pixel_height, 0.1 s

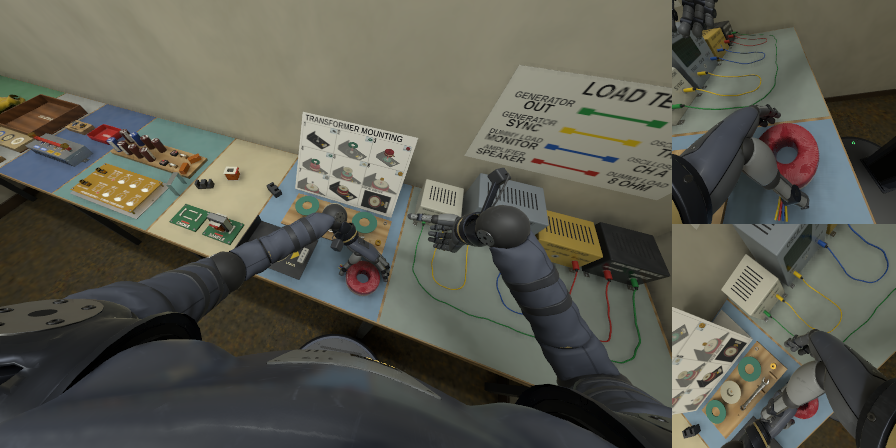R 231 495 316, -63 59 51, 72 69 9, 96, tips 15 -12 123, 21 106 124, 4 106 125, -13 107 122, -28 104 102. L 88 688 242, -5 88 -47, -99 0 11, 96, tips 15 23 117, 21 -116 118, 4 -115 121, -13 -115 117, -29 -113 96. Base. Head 10 57. Camera 735, 0 84 54, 100 0 0

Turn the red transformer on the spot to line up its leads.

R423223240t500500500i500500500r500500500 L362277033500500500500t500498501i500505503m500506503r500505503l500504503 B500500500 E500500
